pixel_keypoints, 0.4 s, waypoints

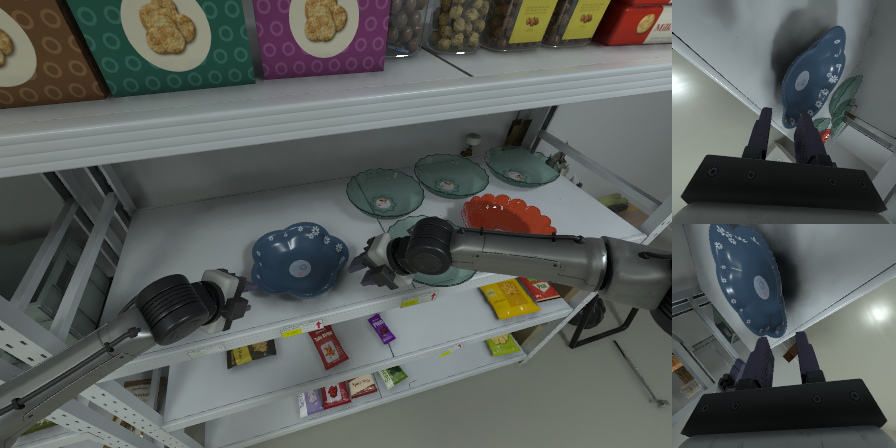R 55 97 636, -60 35 72, 68 69 23, 30. L -181 139 597, 28 11 95, 31 -95 2, 30. Base. Camera 634, 0 -72 -69

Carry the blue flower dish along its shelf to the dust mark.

done
